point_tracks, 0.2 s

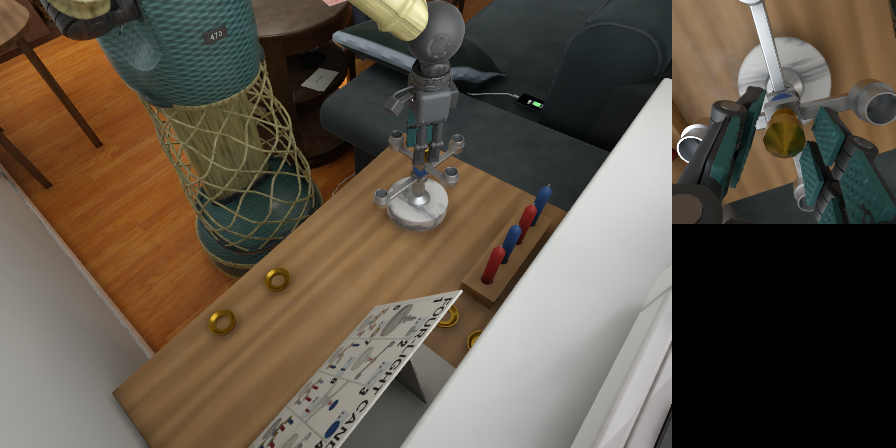R 173 -155 791, 9 60 80, -14 -78 60, 40. Base. Camera 752, -9 -60 -80
0: (427.3, 93.7, 0.695)
1: (425.9, 155.6, 0.772)
2: (417.5, 135.4, 0.809)
base: (0.000, 0.000, 0.000)

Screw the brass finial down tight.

0: (427.3, 93.5, 0.695)
1: (430.2, 154.3, 0.773)
2: (413.4, 136.6, 0.808)
